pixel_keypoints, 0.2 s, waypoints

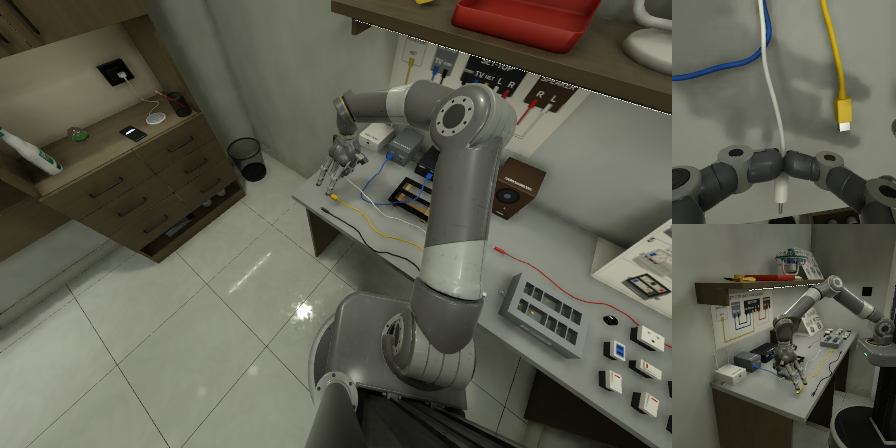R 30 -196 904, -3 54 84, -77 52 -36, 0, tips 0 -13 158, 30 100 174, 0 9 160, -30 101 174. Base. Camera 742, 0 -51 -86

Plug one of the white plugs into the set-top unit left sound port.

R511387488511422490508425491t500502499i500502498m500495497r500501499
